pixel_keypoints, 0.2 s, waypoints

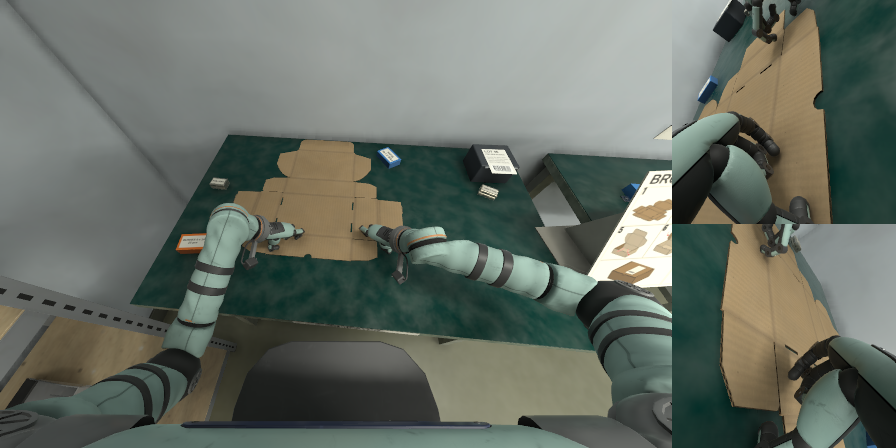R 109 52 638, 3 33 94, -75 -62 24, 30, tips 13 10 91, 13 69 91, 5 37 62. L -139 56 639, -5 49 87, -86 42 -29, 30, tips 13 -10 91, 13 -68 91, 5 -37 62. Base. Head 0 49. Camera 1346, 0 -55 -83

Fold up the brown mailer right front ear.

R544507502543533504531519500t500500500i500500500m500500500 L444497501442535499460521502t500500500i500500500m500499500 B500500500
